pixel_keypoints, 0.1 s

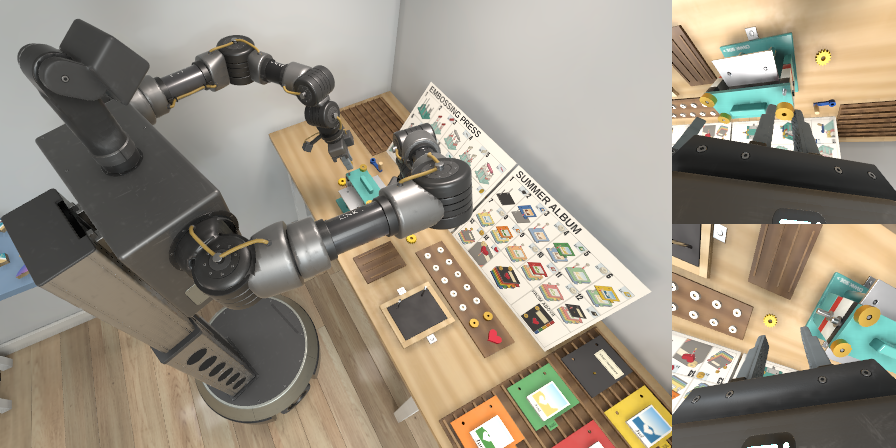R 200 -32 1055, 4 55 84, -88 -38 28, 46. L 40 -195 1120, 37 49 79, -5 -84 54, 24. Base. Camera 1027, -4 -54 -84

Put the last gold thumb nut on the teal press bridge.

R571445500 L499372504512407498513414510 B500500500
